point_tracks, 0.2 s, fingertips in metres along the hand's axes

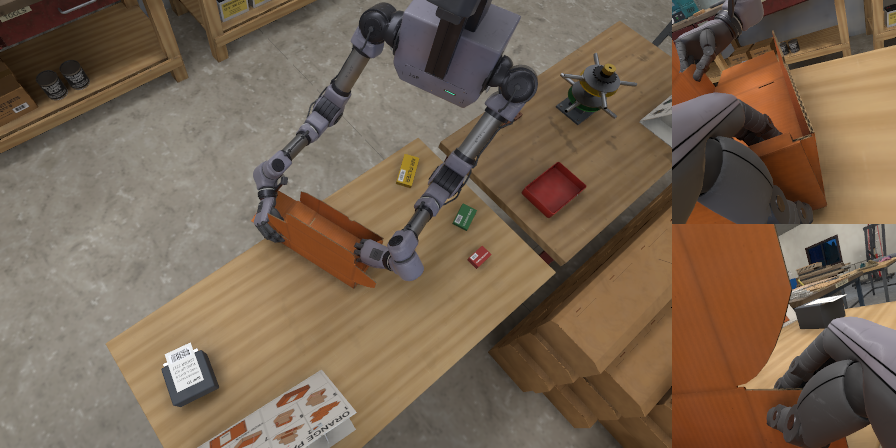R -177 44 1442, 56 80 21, -58 56 -59, 0, tips 15 40 123, 21 52 126, 5 50 125, -11 48 122, -28 46 108. L 122 92 1478, -1 16 99, 89 44 -6, 40, tips 17 -23 126, 23 -77 125, 5 -79 123, -13 -76 121, -34 -78 112. Base. Camera 2190, 5 -43 -90
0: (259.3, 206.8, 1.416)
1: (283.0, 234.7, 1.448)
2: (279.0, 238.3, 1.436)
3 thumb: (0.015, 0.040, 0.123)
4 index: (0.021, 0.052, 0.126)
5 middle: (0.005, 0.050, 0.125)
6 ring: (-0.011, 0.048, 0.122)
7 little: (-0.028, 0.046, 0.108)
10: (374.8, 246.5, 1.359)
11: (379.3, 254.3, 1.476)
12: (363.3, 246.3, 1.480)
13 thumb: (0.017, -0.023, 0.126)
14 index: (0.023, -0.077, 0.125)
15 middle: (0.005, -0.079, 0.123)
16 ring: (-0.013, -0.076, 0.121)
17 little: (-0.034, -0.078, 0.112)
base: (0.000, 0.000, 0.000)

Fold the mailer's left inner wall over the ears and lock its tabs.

0: (260.3, 206.9, 1.422)
1: (283.9, 234.7, 1.454)
2: (280.0, 238.2, 1.442)
3 thumb: (0.017, 0.072, 0.106)
4 index: (0.018, 0.020, 0.106)
5 middle: (0.005, 0.045, 0.123)
6 ring: (-0.011, 0.045, 0.120)
7 little: (-0.026, 0.044, 0.108)
10: (375.8, 247.6, 1.370)
11: (375.2, 251.0, 1.489)
12: (369.9, 248.4, 1.490)
13 thumb: (0.022, -0.056, 0.118)
14 index: (0.022, -0.060, 0.122)
15 middle: (0.005, -0.064, 0.120)
16 ring: (-0.012, -0.060, 0.117)
17 little: (-0.031, -0.062, 0.112)
